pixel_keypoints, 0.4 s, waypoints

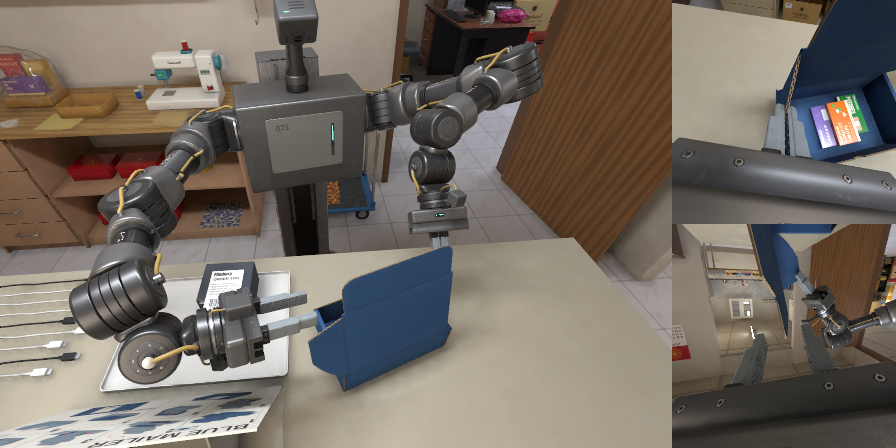R -50 132 510, 93 -15 35, -38 -43 82, 42. L 218 89 675, 9 99 -4, -99 10 4, 2. Base. Camera 1544, -1 -73 -68

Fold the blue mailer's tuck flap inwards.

R432639547513628550500597537 L598476501597563501610562501 B500500500
